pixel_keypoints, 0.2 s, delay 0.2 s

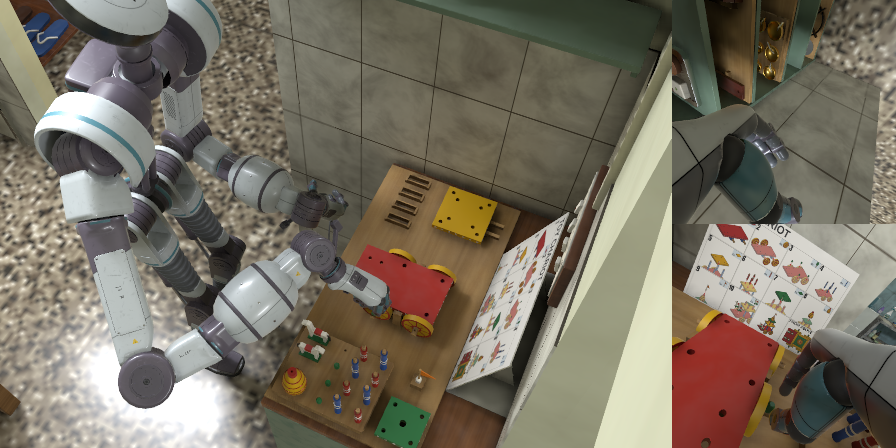R 86 200 1810, 12 52 84, 87 35 -35, 11, tips 23 36 153, 23 78 155, 9 56 78. L -39 -101 2292, -15 -59 79, -73 -48 -49, 56, tips 22 -19 153, 30 -96 155, 6 -96 154. Base. Camera 2585, -3 -54 -84

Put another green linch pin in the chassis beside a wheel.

R520609483516640483532641487t499499500i500502500m500499511 L492483500t500500500i500500500m500500500 B500500500
